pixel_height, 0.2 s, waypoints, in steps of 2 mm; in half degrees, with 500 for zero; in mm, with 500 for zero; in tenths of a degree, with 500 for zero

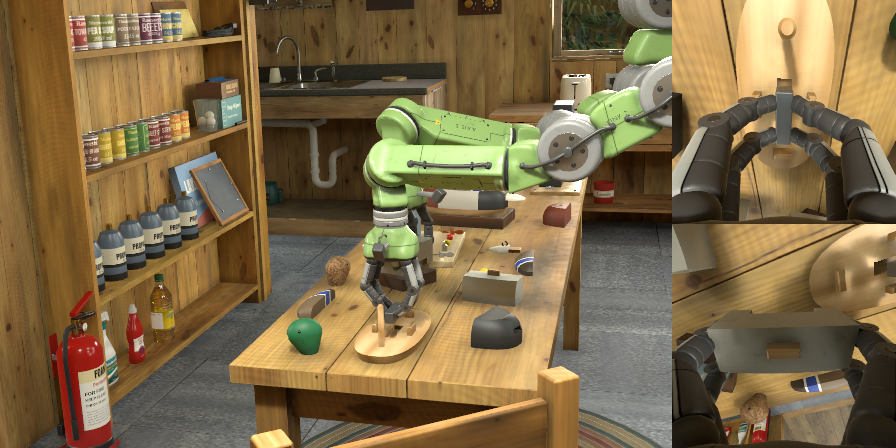R 113 464 1670, 0 100 0, -58 0 -81, 102, tips 18 -59 147, 18 59 147, -18 59 147, -18 -59 147. L 80 514 1505, 0 100 0, -94 0 34, 9, tips 18 12 145, 18 -13 145, -18 -13 146, -18 12 146. Base. Camera 1375, -1 23 97, 100 4 0

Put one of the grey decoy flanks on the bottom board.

R404253456500500500485t500545495i500431483m500431483r500570483 L392309428497500495491t500464475i500549458m500550457r500450456 B500500500
